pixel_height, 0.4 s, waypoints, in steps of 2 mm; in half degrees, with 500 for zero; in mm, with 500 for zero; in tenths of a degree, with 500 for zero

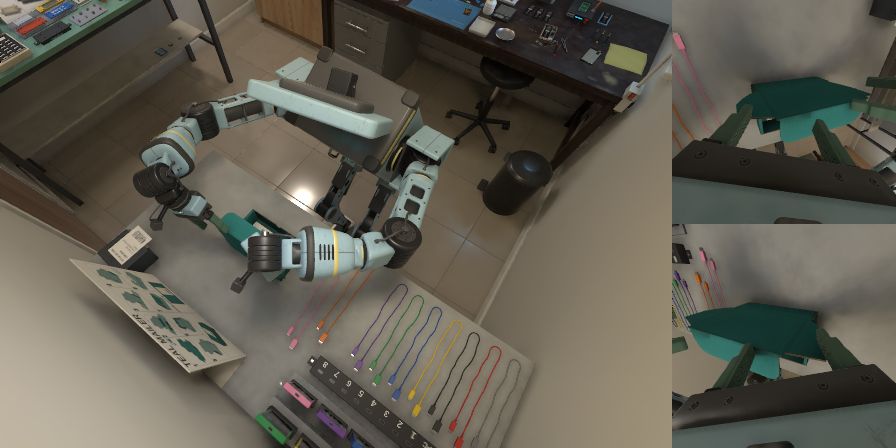R -359 846 406, 39 91 -16, -85 42 31, 86. L -202 816 296, -26 92 29, -60 -38 71, 85. Base. Camera 1883, -1 90 44, 100 1 0

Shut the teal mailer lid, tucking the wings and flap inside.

R213227514502500503499 L260259532500500500500 B500500500
